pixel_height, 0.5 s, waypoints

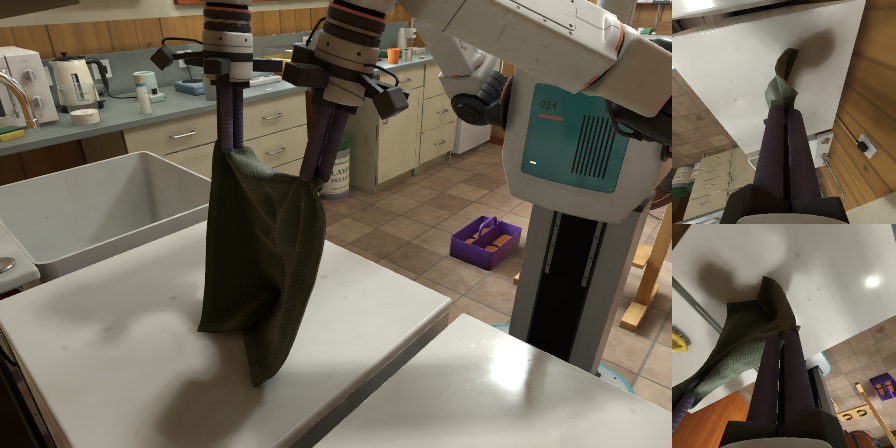R -166 205 668, -10 99 -8, -84 -4 54, 9. L -31 198 526, -29 96 0, -62 -19 -76, 9. Camera 488, -1 46 89, 100 2 0

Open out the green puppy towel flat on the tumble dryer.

R179112336482494524495 L270141336500479535495
